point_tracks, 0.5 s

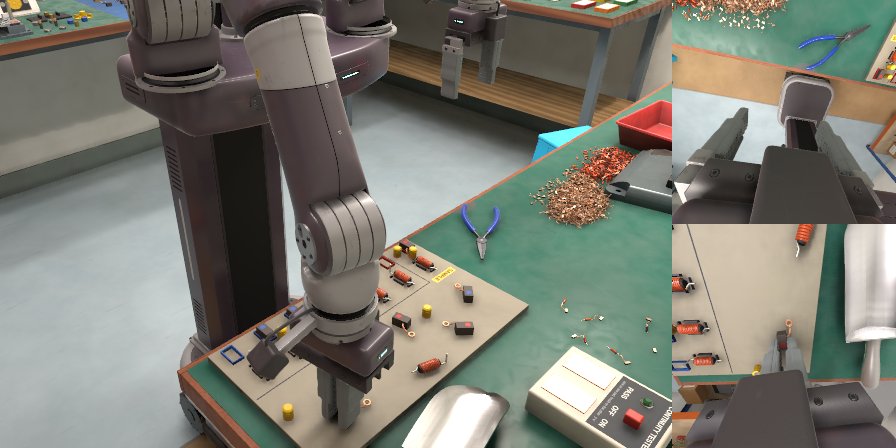R 5 196 617, 1 85 53, 80 32 -51, 11. L 223 -237 969, 0 84 54, -72 37 -58, 94. Base. Camera 526, -1 -84 -54
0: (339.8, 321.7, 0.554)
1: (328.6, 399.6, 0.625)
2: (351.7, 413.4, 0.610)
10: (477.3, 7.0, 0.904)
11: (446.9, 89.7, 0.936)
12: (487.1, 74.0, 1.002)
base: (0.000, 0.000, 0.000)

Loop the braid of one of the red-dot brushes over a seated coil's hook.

0: (341.7, 292.3, 0.551)
1: (334.8, 375.7, 0.621)
2: (348.8, 385.3, 0.609)
10: (477.3, 7.1, 0.904)
11: (447.0, 89.8, 0.936)
12: (487.1, 74.1, 1.002)
